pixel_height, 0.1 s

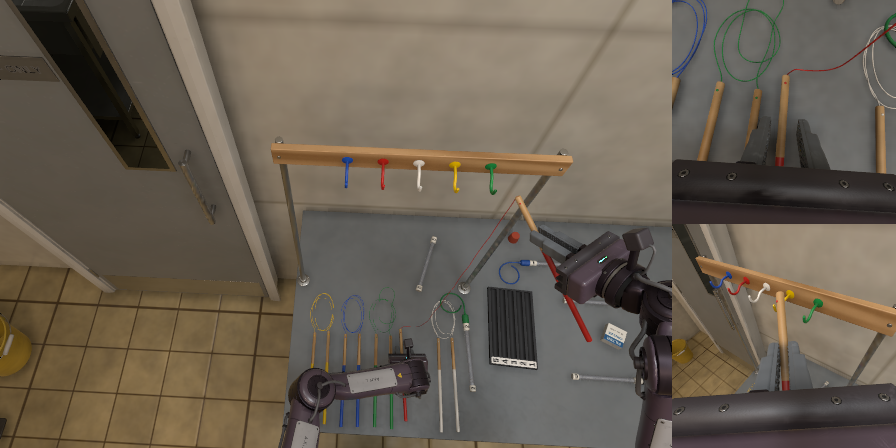R 337 694 330, -49 44 75, 84 0 55, 9. L 213 1504 317, 0 81 59, 100 0 0, 28. Base. Camera 1533, 0 89 45, 100 0 0

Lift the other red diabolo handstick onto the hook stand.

R541235839500500500492 L401350018500500500500 B500500500
